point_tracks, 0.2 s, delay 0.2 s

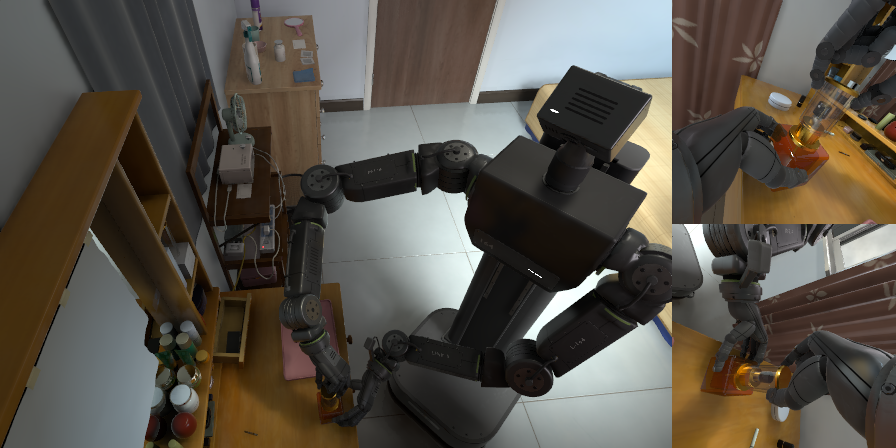R -13 366 899, -19 90 40, 92 31 -26, 19, tips 13 17 104, 12 60 105, 6 38 53, -8 35 48, -18 35 42. L -1 429 971, -90 36 23, -13 -74 66, 53, tips 16 -9 105, 17 -75 107, 4 -74 105, -10 -74 102, -23 -72 92. Base. Camera 1805, 0 -66 -75
0: (339.5, 346.2, 0.851)
1: (321.0, 384.8, 0.904)
2: (337.3, 392.1, 0.894)
3: (0.013, 0.017, 0.104)
4: (0.012, 0.060, 0.105)
5: (0.006, 0.038, 0.053)
6: (-0.008, 0.035, 0.048)
7: (-0.018, 0.035, 0.042)
10: (381.4, 389.5, 0.943)
11: (332.7, 387.5, 0.995)
12: (336.6, 419.0, 0.947)
13: (0.016, -0.009, 0.105)
14: (0.017, -0.075, 0.107)
15: (0.004, -0.074, 0.105)
16: (-0.010, -0.074, 0.102)
17: (-0.023, -0.072, 0.092)
base: (0.000, 0.000, 0.000)

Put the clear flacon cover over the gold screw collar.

0: (339.7, 349.4, 0.864)
1: (324.2, 388.6, 0.915)
2: (334.1, 393.1, 0.908)
3: (0.014, 0.036, 0.099)
4: (0.015, 0.043, 0.100)
6: (-0.008, 0.036, 0.047)
7: (-0.018, 0.034, 0.043)
10: (381.5, 389.9, 0.944)
11: (333.2, 391.0, 0.990)
12: (336.3, 416.1, 0.952)
13: (0.012, -0.035, 0.099)
14: (0.017, -0.069, 0.107)
15: (0.004, -0.063, 0.104)
16: (-0.010, -0.071, 0.102)
17: (-0.024, -0.073, 0.092)
